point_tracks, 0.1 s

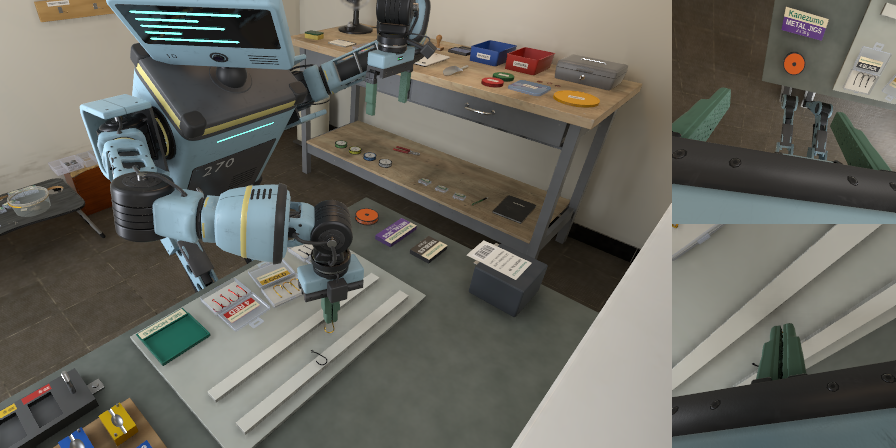R -11 175 866, -1 82 58, 94 -19 29, 1. L 120 -283 1054, -2 82 57, -69 40 -60, 110. Base. Camera 687, 2 -82 -57
0: (329.7, 266.5, 0.797)
1: (324.2, 315.4, 0.863)
2: (334.6, 312.6, 0.869)
10: (391.1, 48.8, 0.985)
11: (368.4, 109.0, 1.015)
12: (403.0, 95.7, 1.093)
base: (0.000, 0.000, 0.000)

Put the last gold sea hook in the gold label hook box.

0: (319.2, 262.3, 0.806)
1: (314.3, 309.0, 0.876)
2: (324.5, 309.7, 0.875)
10: (391.0, 48.8, 0.985)
11: (368.3, 109.0, 1.015)
12: (402.8, 95.6, 1.093)
